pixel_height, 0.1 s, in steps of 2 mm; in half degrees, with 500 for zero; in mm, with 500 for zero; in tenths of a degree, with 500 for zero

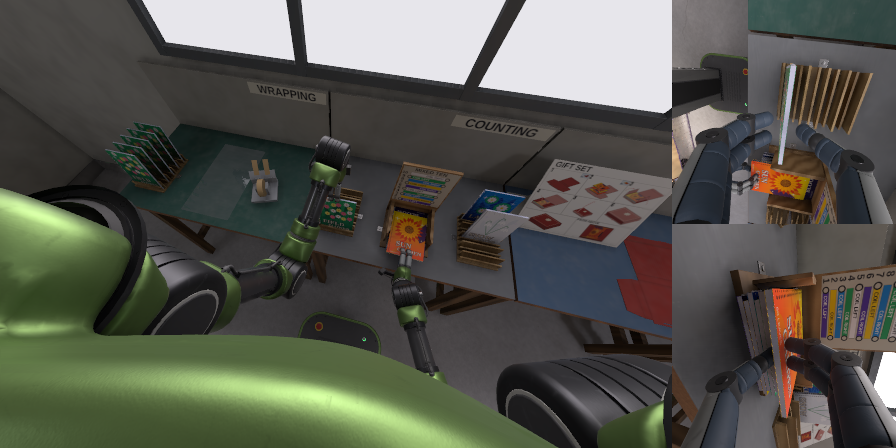R 264 827 309, 26 28 92, 7 -96 27, 5, tips 0 -13 147, 12 10 145, -12 9 145. L 1 656 471, -3 99 -12, 22 12 97, 25, tips 0 22 146, 12 -20 147, -12 -20 146. Base. Camera 1693, 0 88 47, 100 0 0

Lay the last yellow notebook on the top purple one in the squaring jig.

R402254430500499501508t500494499i500507501m500507501 L336192519500500500501t500500500i500500499m500500500 B500500500
